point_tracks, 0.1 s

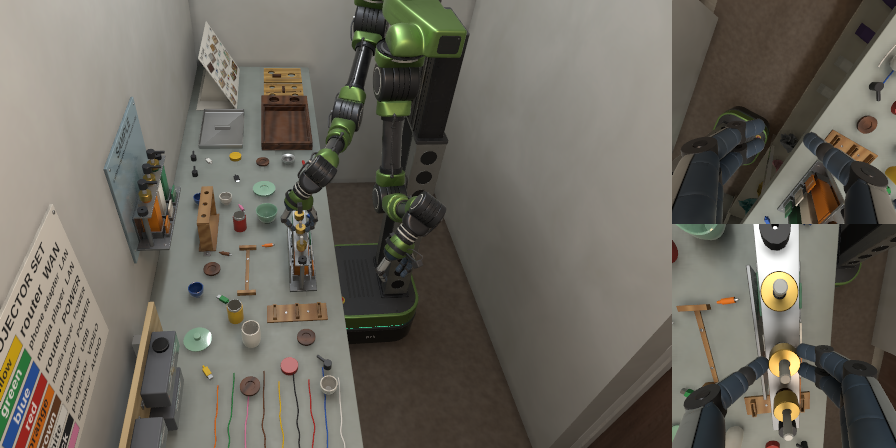R -116 9 1603, -1 71 70, 99 -10 11, 29, tips 0 -25 145, 12 22 146, -12 22 146. L 165 145 1413, -7 72 69, -85 32 -41, 42, tips 0 30 146, 12 -29 146, -12 -29 147. Base. Camera 1288, 7 -72 -69
0: (297.8, 198.4, 1.518)
1: (291.9, 226.4, 1.600)
2: (307.0, 225.0, 1.605)
3: (0.000, -0.025, 0.145)
4: (0.012, 0.022, 0.146)
5: (-0.012, 0.022, 0.146)
10: (398.8, 244.7, 1.330)
11: (383.4, 277.1, 1.401)
12: (400.6, 269.4, 1.426)
13: (0.000, 0.030, 0.146)
14: (0.012, -0.029, 0.146)
15: (-0.012, -0.029, 0.147)
base: (0.000, 0.000, 0.000)

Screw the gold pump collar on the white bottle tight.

0: (298.5, 198.7, 1.516)
1: (293.1, 229.6, 1.588)
2: (305.2, 221.2, 1.616)
3: (0.000, -0.027, 0.145)
4: (0.012, 0.024, 0.146)
5: (-0.012, 0.025, 0.146)
10: (398.8, 244.7, 1.330)
11: (383.4, 277.0, 1.401)
12: (400.6, 269.3, 1.426)
